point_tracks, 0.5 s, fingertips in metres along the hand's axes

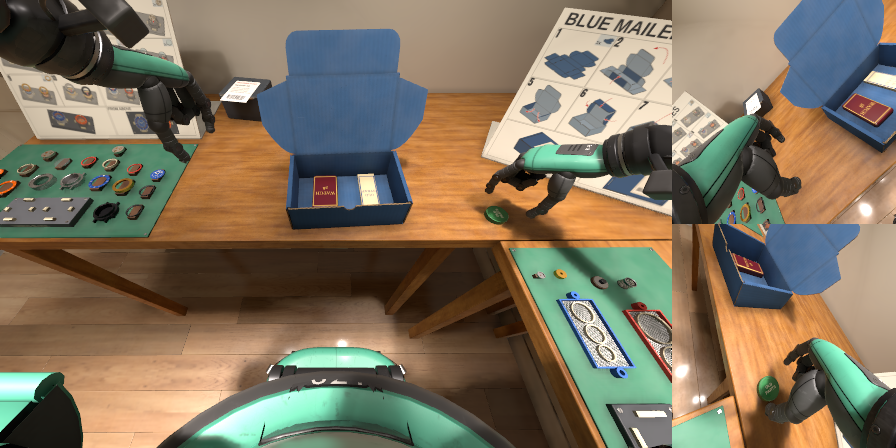R 340 -47 434, -1 55 83, -69 -61 39, 44, tips 15 6 124, 15 87 125, 7 44 74, -10 40 66, -21 40 59. L -220 -135 353, 0 57 82, -21 80 -56, 39, tips 15 -9 124, 15 -84 125, 6 -43 74, -10 -40 66, -22 -39 60. Base. Head 0 48. Camera 1273, 0 -56 -83
0: (563.3, 146.9, 0.334)
1: (527.2, 208.2, 0.422)
2: (494.1, 189.4, 0.447)
3 thumb: (0.015, 0.006, 0.124)
4 index: (0.015, 0.087, 0.125)
5 middle: (0.007, 0.044, 0.074)
6 ring: (-0.010, 0.040, 0.066)
7 little: (-0.021, 0.040, 0.059)
10: (141.6, 44.5, 0.255)
11: (184.4, 149.3, 0.337)
12: (205.4, 127.0, 0.370)
13 thumb: (0.015, -0.009, 0.124)
14 index: (0.015, -0.084, 0.125)
15 middle: (0.006, -0.043, 0.074)
16 ring: (-0.010, -0.040, 0.066)
17 little: (-0.022, -0.039, 0.060)
base: (0.000, 0.000, 0.000)
head: (0.001, 0.838)

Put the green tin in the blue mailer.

0: (543.0, 169.3, 0.372)
1: (512.1, 220.2, 0.461)
2: (485.5, 204.2, 0.484)
3 thumb: (0.015, 0.011, 0.124)
4 index: (0.015, 0.082, 0.125)
5 middle: (0.007, 0.044, 0.073)
10: (141.7, 44.5, 0.255)
11: (184.4, 149.4, 0.337)
12: (205.5, 126.9, 0.370)
17 little: (-0.021, -0.039, 0.059)
